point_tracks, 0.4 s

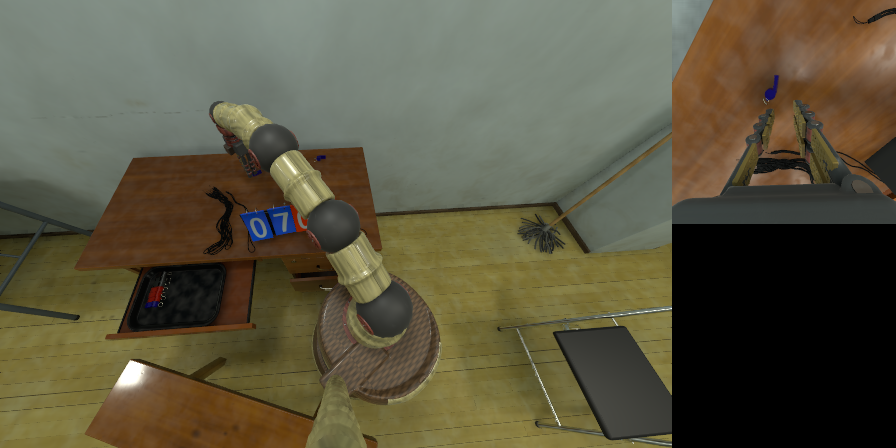R -397 -247 1020, -2 48 88, 75 58 -31, 31. Base. Camera 938, 1 -50 -86
0: (238.2, 148.3, 0.915)
1: (244.2, 165.9, 1.028)
2: (251.3, 171.6, 1.012)
base: (0.000, 0.000, 0.000)

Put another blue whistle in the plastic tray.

0: (246.8, 139.0, 0.940)
1: (252.9, 157.2, 1.054)
2: (258.1, 163.5, 1.033)
